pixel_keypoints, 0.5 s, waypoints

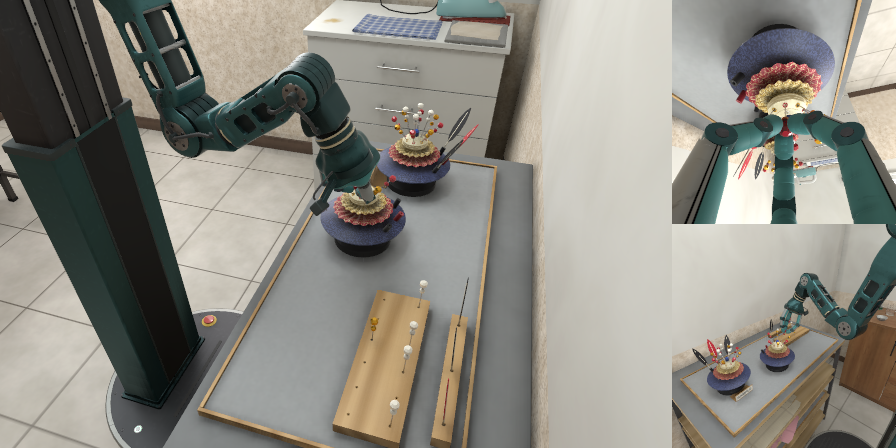R 36 -67 866, 17 31 94, -53 -77 35, 7, tips 0 -11 152, 11 6 152, -10 6 152. Base. Camera 675, -1 -78 -63

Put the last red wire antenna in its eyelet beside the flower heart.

R510401510524450510517438508t500508496i487495493m513496494 B500500500
